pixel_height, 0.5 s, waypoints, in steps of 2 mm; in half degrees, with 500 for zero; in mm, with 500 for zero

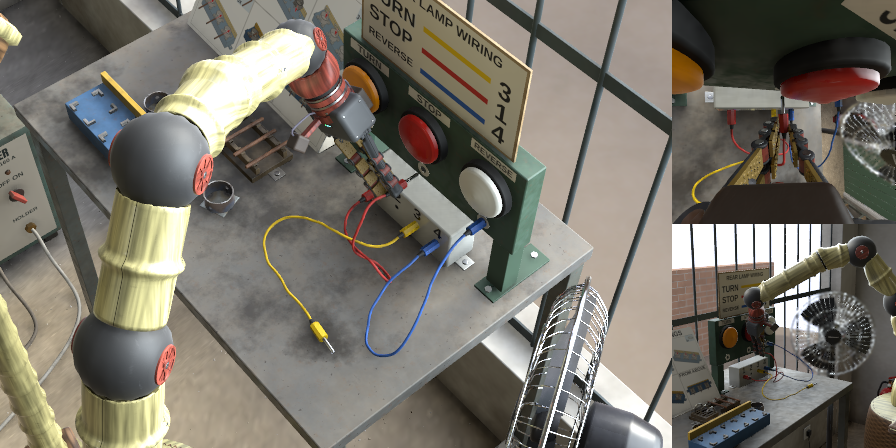R 74 1345 1101, 48 85 -19, 57 -47 -67, 14. Camera 2345, 0 80 61, 100 0 0

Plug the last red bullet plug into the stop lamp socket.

R391178501500501500486
